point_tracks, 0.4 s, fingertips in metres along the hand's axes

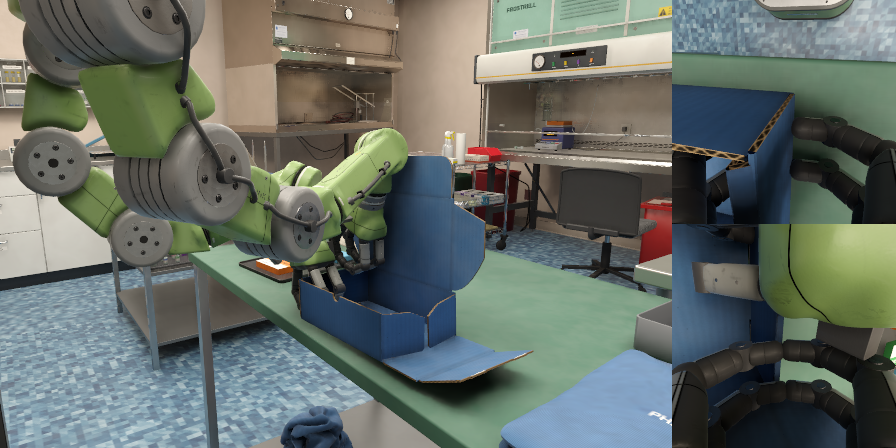R 31 86 1032, -19 84 51, -59 -51 62, 0, tips 18 -7 129, 18 5 130, -18 7 130, -18 -5 129. L -29 172 993, 16 99 -1, -52 10 85, 6, tips 19 12 128, 18 -10 127, -18 -10 127, -18 13 127. Base. Camera 383, -1 -98 -21
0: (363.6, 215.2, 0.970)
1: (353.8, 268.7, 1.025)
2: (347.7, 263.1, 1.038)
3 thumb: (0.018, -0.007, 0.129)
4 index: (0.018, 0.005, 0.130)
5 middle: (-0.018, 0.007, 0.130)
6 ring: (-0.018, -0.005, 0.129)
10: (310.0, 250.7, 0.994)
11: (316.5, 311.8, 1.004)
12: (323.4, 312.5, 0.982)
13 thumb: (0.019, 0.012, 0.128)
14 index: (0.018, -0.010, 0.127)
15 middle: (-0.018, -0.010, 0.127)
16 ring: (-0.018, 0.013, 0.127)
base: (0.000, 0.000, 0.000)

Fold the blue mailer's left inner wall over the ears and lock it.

0: (364.7, 225.0, 0.972)
1: (354.8, 278.2, 1.026)
2: (348.6, 272.4, 1.039)
3 thumb: (0.018, 0.006, 0.121)
4 index: (0.018, -0.015, 0.115)
5 middle: (-0.018, -0.015, 0.114)
6 ring: (-0.018, 0.015, 0.115)
10: (310.1, 250.6, 0.994)
11: (317.5, 311.8, 1.001)
12: (322.7, 312.3, 0.984)
13 thumb: (0.019, 0.006, 0.124)
14 index: (0.018, 0.002, 0.119)
15 middle: (-0.018, 0.002, 0.119)
16 ring: (-0.018, -0.002, 0.119)
